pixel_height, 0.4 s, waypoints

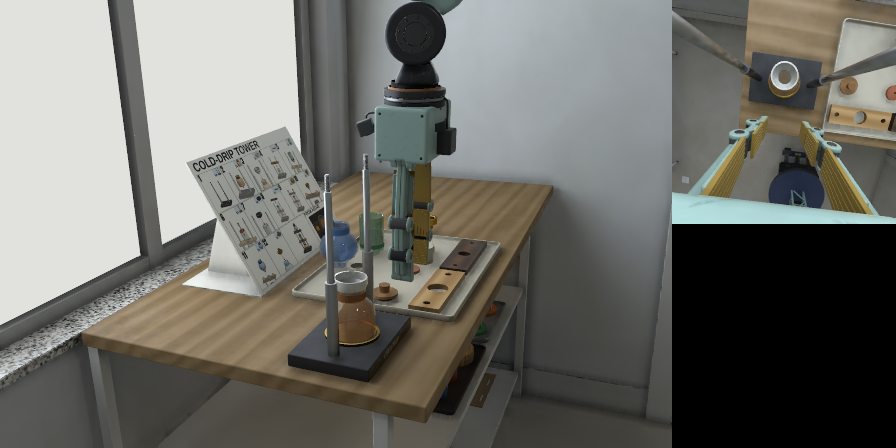R 105 377 989, -2 100 1, 42 0 91, 64. Camera 546, -1 31 95, 100 3 0

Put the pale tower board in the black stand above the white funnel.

R430254158499474498500
